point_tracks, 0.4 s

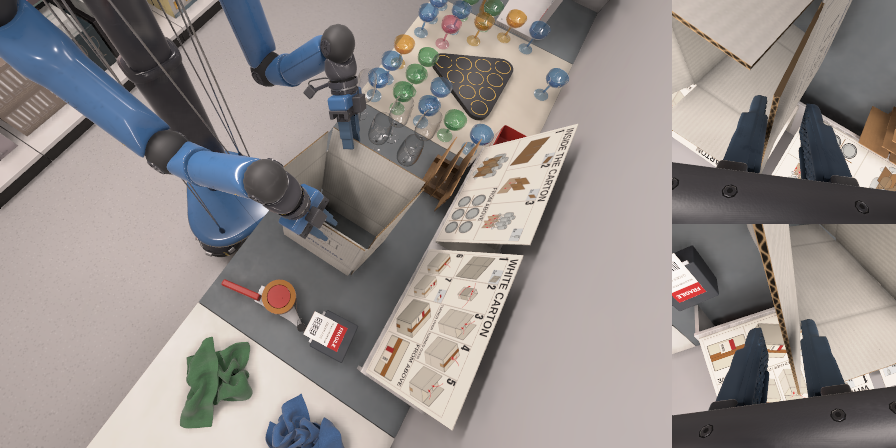R -24 9 729, 43 37 82, 52 -85 11, 30. L 40 -215 824, 16 80 57, 45 -58 68, 30. Base. Camera 1105, 7 -32 -94
0: (296.9, 205.3, 0.630)
1: (318.9, 236.5, 0.726)
2: (330.3, 217.8, 0.731)
10: (343.7, 92.1, 0.755)
11: (354.3, 136.5, 0.841)
12: (346.3, 144.2, 0.807)
base: (0.000, 0.000, 0.000)

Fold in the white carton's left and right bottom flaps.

0: (291.7, 200.0, 0.589)
1: (315.8, 233.7, 0.685)
2: (327.9, 214.0, 0.691)
10: (344.0, 74.7, 0.733)
11: (358.8, 122.8, 0.810)
12: (349.9, 129.5, 0.776)
